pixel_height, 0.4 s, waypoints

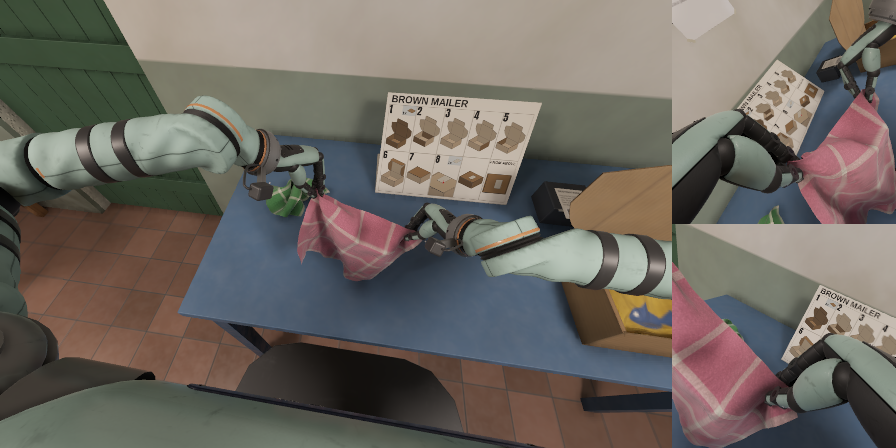R 141 457 292, -44 89 9, 8 -7 99, 0, tips 13 34 105, 17 43 106, 4 40 106. L -36 374 332, 23 97 -4, -72 14 -68, 0, tips 13 -33 105, 18 -43 106, 3 -37 105. Base. Head 9 54. Camera 704, 0 82 57, 100 0 0

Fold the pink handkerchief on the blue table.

R418228270498495484500t501514495i499491497m500495497 L312199311496477504501t501488496i499508497m500502499
